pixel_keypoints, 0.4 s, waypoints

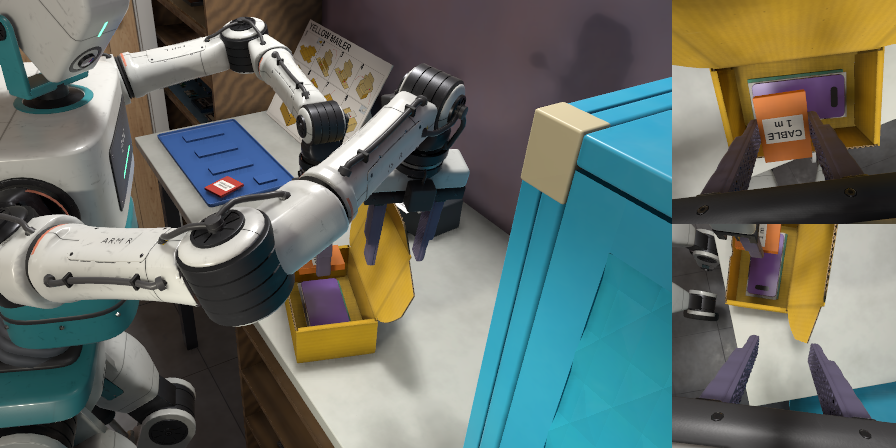R 83 39 875, -9 70 71, 98 -7 19, 60. L -29 59 1089, -3 82 57, 23 56 -80, 56. Base. Camera 780, 2 -83 -56

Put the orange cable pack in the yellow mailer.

R572447500 L495497455497604460490567455 B500500500
